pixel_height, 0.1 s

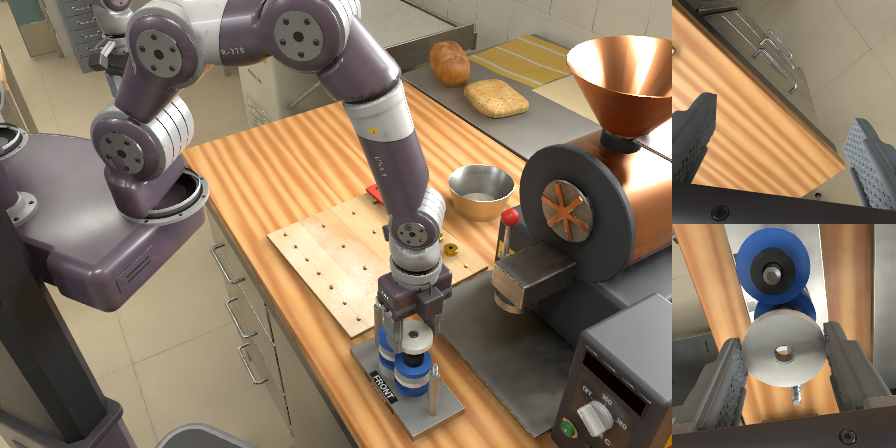R 70 692 584, -1 100 0, 88 0 47, 57. L -418 531 1056, 0 100 0, -90 0 44, 94. Base. Camera 847, -4 63 78, 100 7 0

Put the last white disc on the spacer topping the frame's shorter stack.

R412336143500500500490 L143105316500500500500 B500500500
